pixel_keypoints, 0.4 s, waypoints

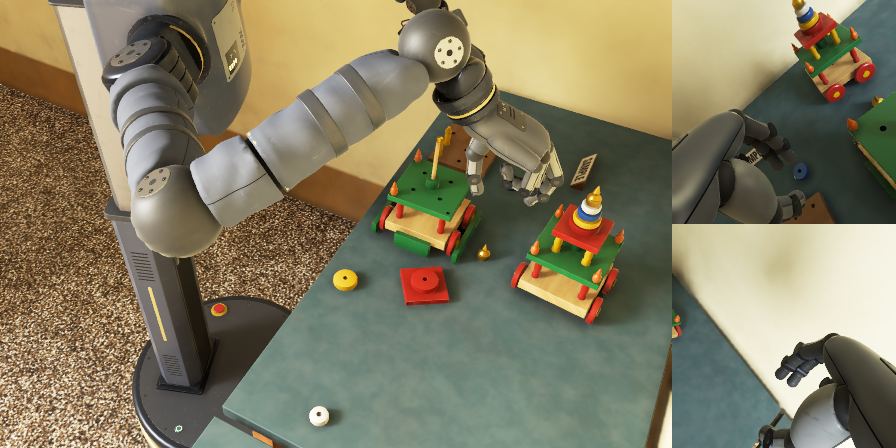R 205 -43 835, 0 70 71, 99 11 -10, 48, tips 15 16 124, 23 78 125, 6 79 125, -10 40 66, -21 39 59. L 265 -269 1463, 5 73 68, -83 -35 44, 27, tips 15 -26 124, 23 -68 125, 6 -68 125, -10 -40 66, -21 -39 60. Base. Camera 1101, 0 -70 -71

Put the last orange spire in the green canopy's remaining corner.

R685325500636441500696451500t500500500i500500500m500499500r500501500l501500500 L650252579634320572658320581t500500500m500501500r500500500l501500500 B500500500
